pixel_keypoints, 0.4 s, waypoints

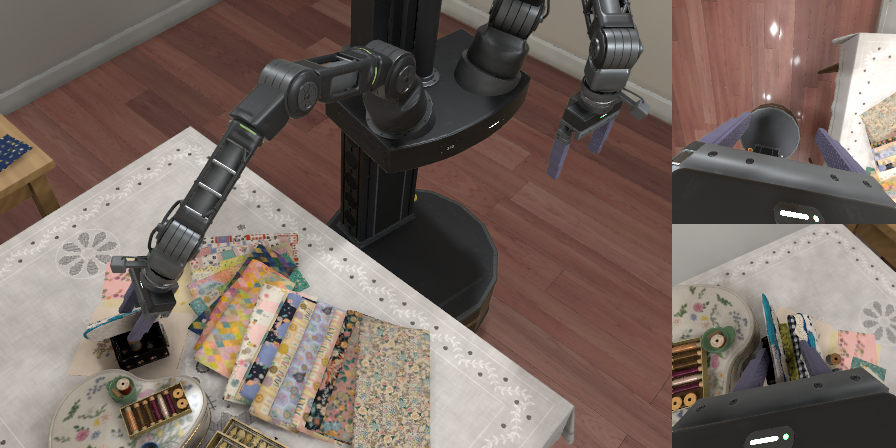R -401 191 1361, -50 63 59, -42 -78 47, 53. L 475 -130 1387, 0 64 77, -81 45 -37, 110. Camera 1295, 0 -64 -77

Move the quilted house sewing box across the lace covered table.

R316596504300672504290625504 L753333500
